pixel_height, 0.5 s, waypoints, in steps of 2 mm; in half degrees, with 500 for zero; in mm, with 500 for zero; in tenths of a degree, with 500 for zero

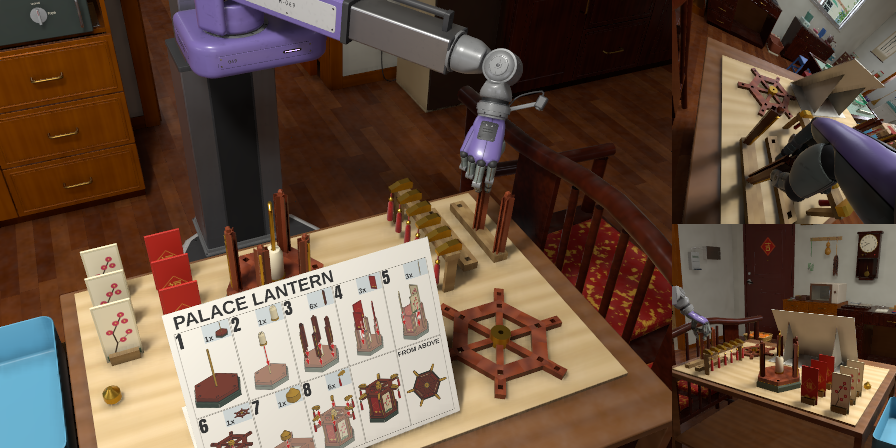R 298 860 1167, 3 100 7, -37 8 -93, 9, tips 16 38 123, 21 59 121, 3 65 121, -8 31 78, -18 32 70. Base. Camera 1803, 0 64 77, 100 1 0

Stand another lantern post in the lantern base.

R484168491500500500491t499516495i499493498m501493497r500500500l500500501 B500500500
